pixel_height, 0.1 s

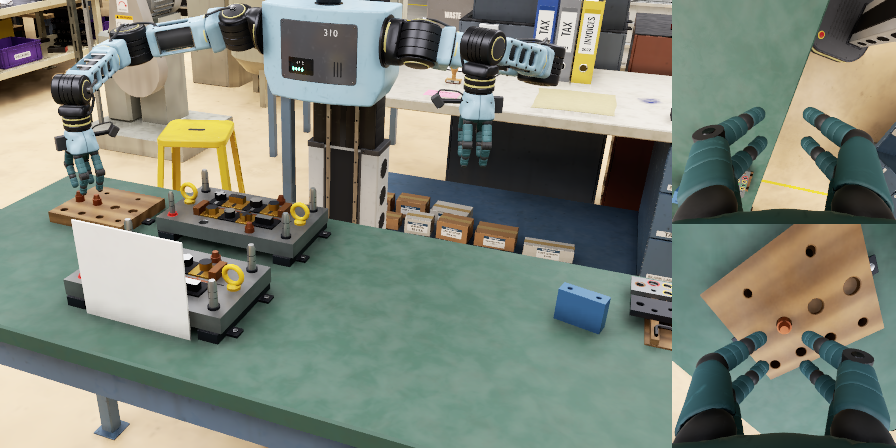R -567 635 1488, 0 100 0, 62 -1 -78, 36, tips 19 -25 131, 19 26 131, -19 26 131, -19 -25 131. L 284 498 1336, 1 100 0, 7 0 100, 38, tips 19 27 131, 19 -27 131, -19 -27 131, -19 28 131. Base. Camera 717, 1 44 90, 100 -1 0

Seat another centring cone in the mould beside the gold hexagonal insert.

R086184077500500501499t500500500i500500500m500500500r500500500 L471154219500500500501i500500499m500500500r500500500 B500500500
